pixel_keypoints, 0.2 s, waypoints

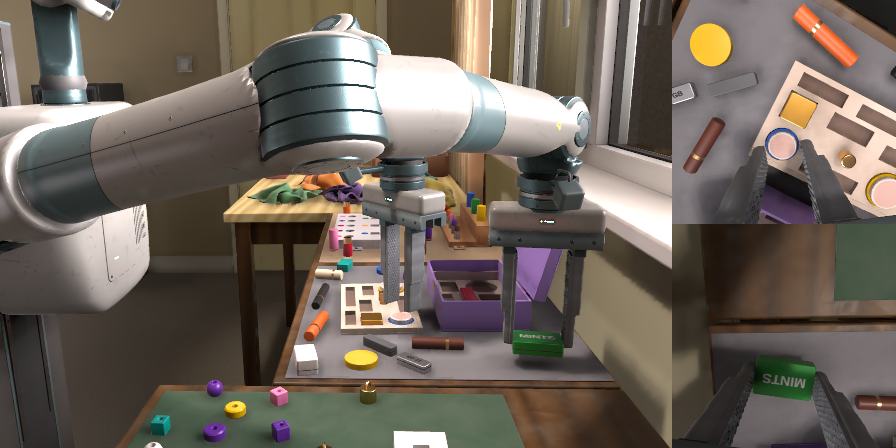R 255 139 758, 2 97 23, -98 -3 22, 59. L 97 109 886, 2 97 23, -57 -18 80, 35. Base. Camera 1091, -2 -97 -23

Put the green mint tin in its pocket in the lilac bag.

R691479524715620516658608531 L577453527561562527590576527 B500500500
